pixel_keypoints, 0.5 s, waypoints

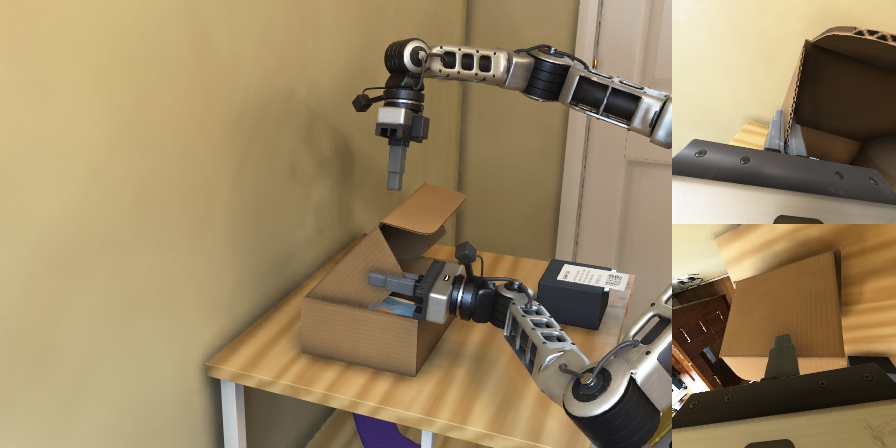R 98 -68 1350, -10 99 5, 40 0 92, 0. L 64 82 1246, -94 -20 29, 34 -37 86, 3. Base. Camera 652, 0 -94 -34

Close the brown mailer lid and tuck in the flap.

R546365530539468526544469525 L616603500543572502538583499 B500500500
